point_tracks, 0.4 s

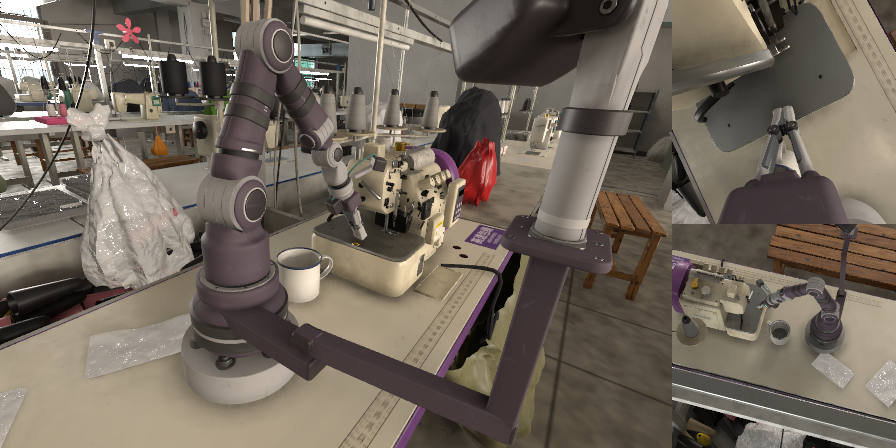R 46 15 687, 32 69 65, 65 34 -68, 0. Camera 391, 4 -93 -37
0: (339.3, 184.8, 0.609)
1: (354.7, 228.6, 0.694)
2: (361.5, 232.1, 0.680)

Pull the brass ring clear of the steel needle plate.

0: (336.7, 184.2, 0.595)
1: (350.3, 227.5, 0.684)
2: (357.3, 231.4, 0.671)
